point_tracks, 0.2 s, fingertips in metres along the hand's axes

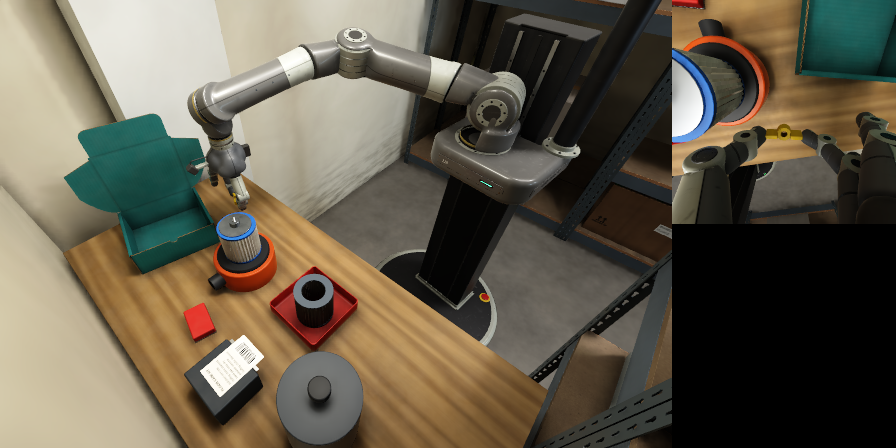R -288 -80 966, -1 69 72, -56 -60 57, 45, tips 0 -35 176, 30 101 174, 0 33 178, -30 102 173. Base. Camera 811, 1 -70 -72
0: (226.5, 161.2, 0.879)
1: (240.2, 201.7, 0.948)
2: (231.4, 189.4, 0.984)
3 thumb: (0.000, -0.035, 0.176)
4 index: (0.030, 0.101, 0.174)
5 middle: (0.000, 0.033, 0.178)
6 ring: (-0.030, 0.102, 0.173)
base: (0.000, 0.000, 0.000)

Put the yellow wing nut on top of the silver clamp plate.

0: (221.6, 150.8, 0.826)
1: (235.7, 193.0, 0.898)
2: (228.6, 183.2, 0.927)
3 thumb: (0.000, -0.026, 0.173)
4 index: (0.030, 0.099, 0.175)
5 middle: (0.000, 0.018, 0.174)
6 ring: (-0.030, 0.096, 0.176)
